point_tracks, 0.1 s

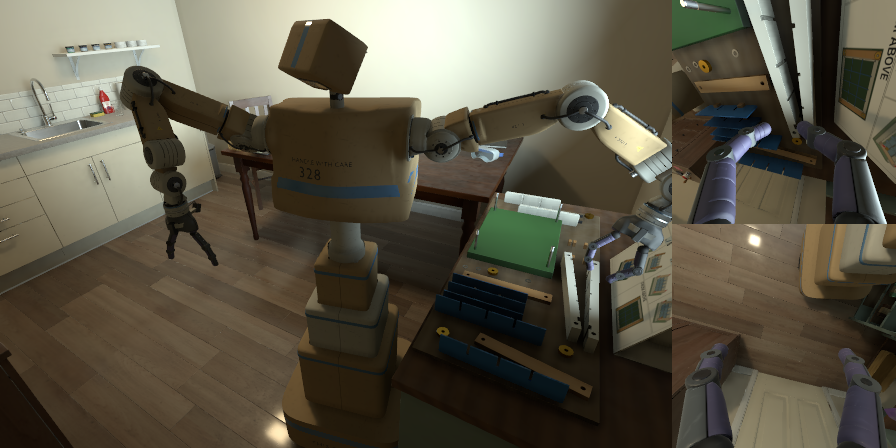R -409 97 1023, 6 87 50, 95 10 -29, 126, tips 0 -74 146, 0 74 147. L 637 113 860, -35 81 47, 73 55 -40, 30, tips 0 24 146, 0 -23 147. Base. Camera 713, -6 -87 -49
0: (179.8, 220.4, 0.963)
1: (170.3, 253.9, 1.044)
2: (213.3, 260.4, 1.002)
3: (0.000, -0.074, 0.146)
4: (0.000, 0.074, 0.147)
10: (638.4, 230.0, 0.804)
11: (611.7, 276.5, 0.850)
12: (590.2, 263.8, 0.870)
13: (0.000, 0.024, 0.146)
14: (0.000, -0.023, 0.147)
base: (0.000, 0.000, 0.000)

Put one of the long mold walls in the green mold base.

0: (179.8, 220.4, 0.964)
1: (170.3, 254.0, 1.044)
2: (213.3, 260.4, 1.002)
10: (642.3, 221.7, 0.805)
11: (616.5, 266.6, 0.862)
12: (594.8, 255.3, 0.879)
